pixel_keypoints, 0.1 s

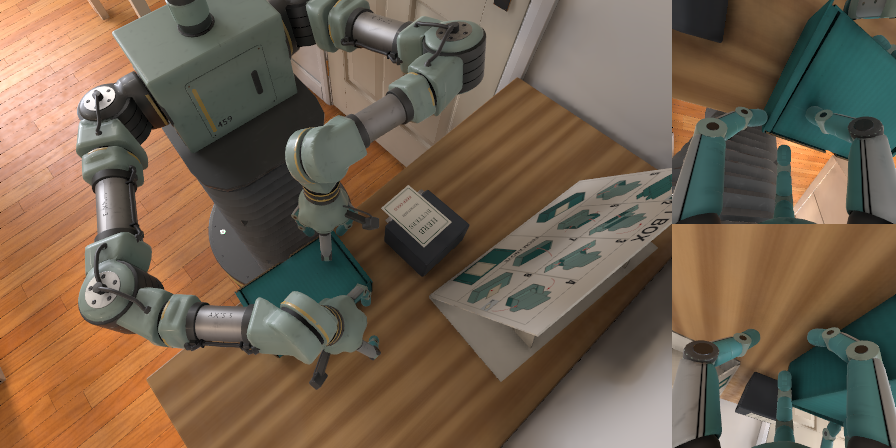R 42 182 763, 38 19 91, -61 -69 40, 62, tips 0 -39 146, 34 19 146, -34 21 146. L -18 27 800, 3 53 85, 4 84 -53, 52, tips 0 37 146, 26 -15 145, -31 -18 146. Base. Camera 804, -7 -42 -90

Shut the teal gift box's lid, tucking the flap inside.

R497649500537675499507618502t500501500i500500500m500499500 L486468502489542506488498501t500497500i500500500m499499500 B500500500
